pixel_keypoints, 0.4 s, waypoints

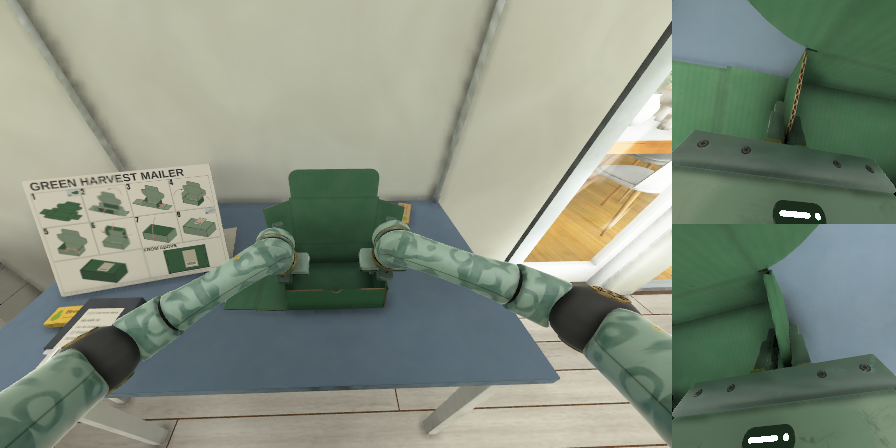R 112 126 622, -1 42 91, 100 -1 2, 16. L -122 136 636, 1 39 92, 100 1 -1, 3. Base. Head 0 39. Camera 523, 0 -78 -63

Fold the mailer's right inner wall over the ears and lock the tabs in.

R549548509535566507545566507 L448562517463575514452575514 B500500500 E499500
